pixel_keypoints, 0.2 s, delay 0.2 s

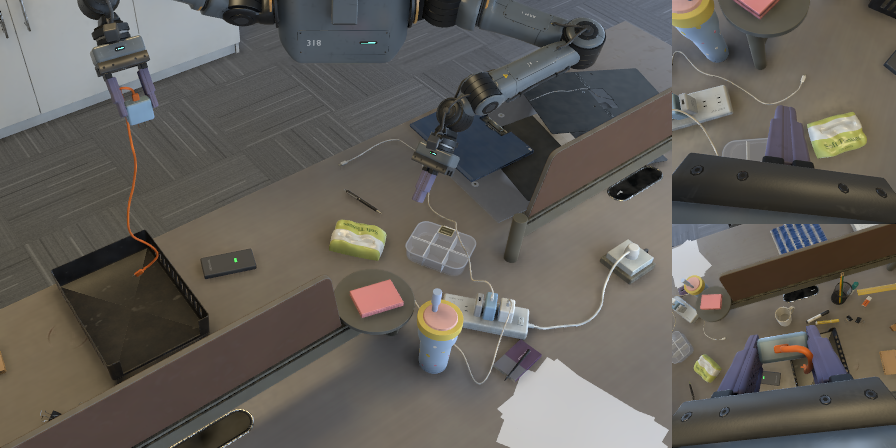R -376 -224 1503, 31 94 16, -86 35 -37, 49. L 197 -65 1875, -39 91 16, -77 -42 48, 0. Base. Camera 1519, 1 -71 -71

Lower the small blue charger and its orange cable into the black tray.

R246241489281328487251341490 L602388500 B500500500
